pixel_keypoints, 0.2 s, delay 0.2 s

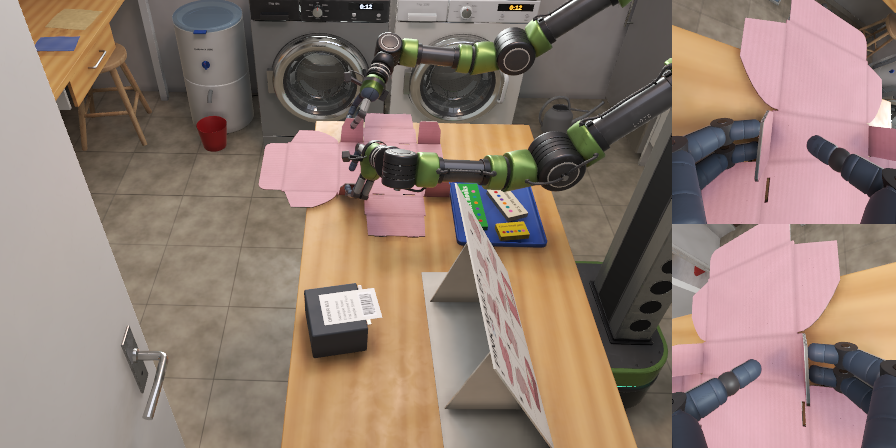R 42 -270 1675, -47 84 28, -4 -34 94, 40, tips 0 -29 129, 12 28 130, -12 28 131. L 36 -110 1511, -46 33 83, 2 -92 38, 40, tips 0 29 129, 12 -28 130, -12 -28 131. Base. Camera 1025, 0 -72 -69

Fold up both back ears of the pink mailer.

R540313495520372482514368477t500500500i500500500m500500500 L542399519519398520512432521t500500500i500500500m500500500 B500500500
